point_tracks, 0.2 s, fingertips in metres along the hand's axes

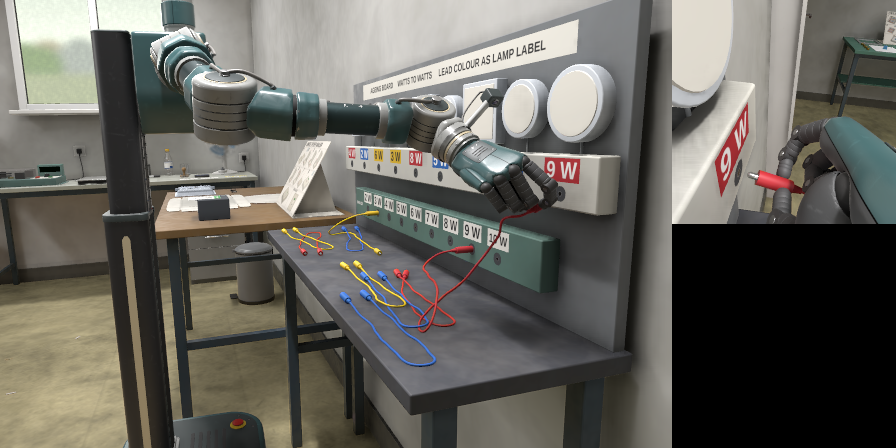R 287 -15 690, 60 80 4, 9 -1 -100, 0, tips 18 35 106, 23 56 108, 7 45 62, -10 43 55, -22 41 50. Base. Camera 1085, -3 -98 -18
0: (489.2, 143.7, 0.685)
1: (535.6, 212.8, 0.700)
2: (542.9, 212.3, 0.680)
3 thumb: (0.018, 0.035, 0.106)
4 index: (0.023, 0.056, 0.108)
5 middle: (0.007, 0.045, 0.062)
6 ring: (-0.010, 0.043, 0.055)
7 little: (-0.022, 0.041, 0.050)
base: (0.000, 0.000, 0.000)

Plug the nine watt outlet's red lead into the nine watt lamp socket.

0: (489.4, 143.7, 0.685)
1: (535.7, 212.8, 0.700)
2: (543.0, 212.3, 0.680)
3 thumb: (0.021, 0.047, 0.099)
4 index: (0.021, 0.046, 0.102)
6 ring: (-0.010, 0.042, 0.055)
7 little: (-0.021, 0.041, 0.051)
